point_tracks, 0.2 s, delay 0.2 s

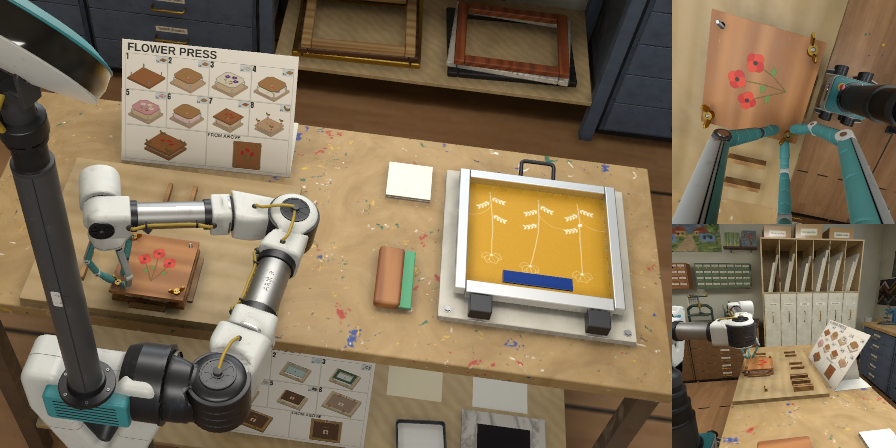R -465 115 1944, -6 62 78, -39 71 -59, 20, tips 0 -15 200, 15 9 199, -14 9 200. Base. Camera 1695, 6 -62 -78
0: (110.9, 242.9, 1.850)
1: (123.3, 269.6, 1.956)
2: (113.5, 283.5, 1.932)
3: (0.000, -0.015, 0.200)
4: (0.015, 0.009, 0.199)
5: (-0.014, 0.009, 0.200)
base: (0.000, 0.000, 0.000)

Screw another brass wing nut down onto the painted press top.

0: (112.7, 245.5, 1.846)
1: (129.2, 278.4, 1.942)
2: (111.2, 279.5, 1.938)
4: (0.013, 0.011, 0.199)
5: (-0.012, 0.006, 0.199)
